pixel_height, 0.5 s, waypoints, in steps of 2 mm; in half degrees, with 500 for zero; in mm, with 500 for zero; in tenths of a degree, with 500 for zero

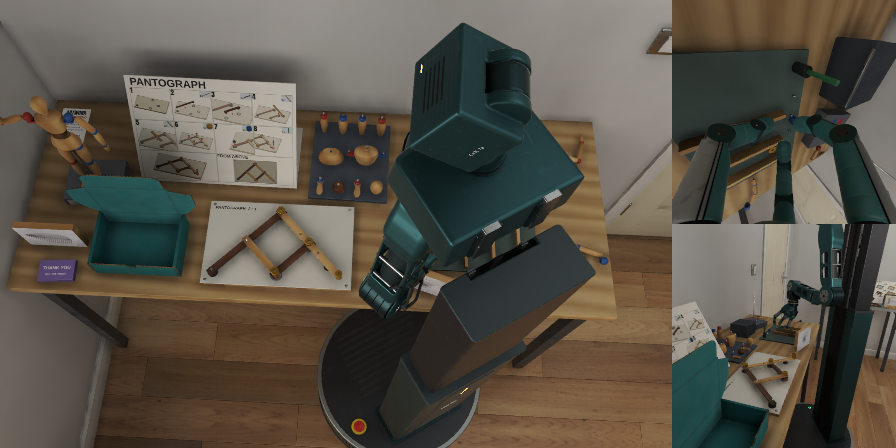R 299 1442 656, 23 82 53, 47 -57 67, 27, tips 0 -22 152, 19 11 153, -19 11 153. Base. Camera 2328, 0 92 40, 100 0 0

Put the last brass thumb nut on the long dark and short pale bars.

R483215440467428483499t500500500i500500500m499501499 B500500500
